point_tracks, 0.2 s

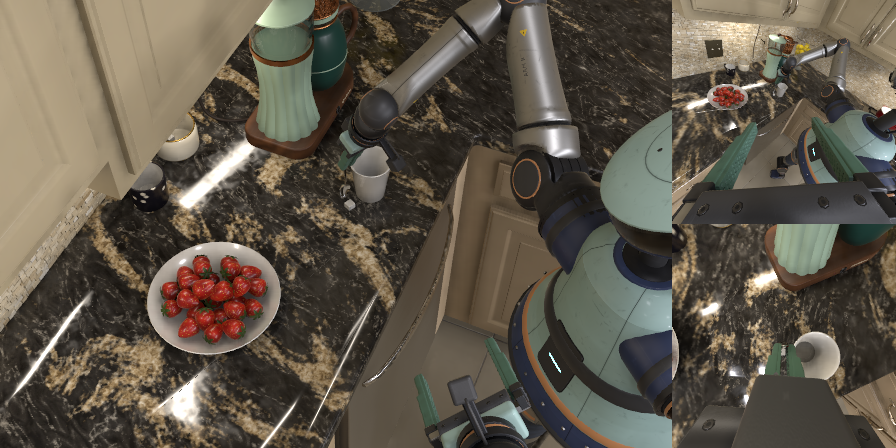R 21 -119 1708, -22 32 92, 80 -48 36, 7. L 140 165 1026, -9 -40 91, 87 -48 -12, 80. Camera 2330, -2 -61 -80
0: (361.8, 135.0, 1.598)
1: (340.4, 164.2, 1.703)
2: (351.7, 157.7, 1.713)
10: (481.8, 430.2, 0.916)
11: (495.5, 346.4, 1.020)
12: (418.3, 386.6, 1.032)

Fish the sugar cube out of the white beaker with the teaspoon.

0: (368.2, 143.3, 1.597)
1: (345.9, 168.5, 1.705)
2: (354.2, 163.7, 1.712)
10: (481.7, 430.3, 0.916)
11: (495.4, 346.4, 1.020)
12: (418.2, 386.7, 1.032)
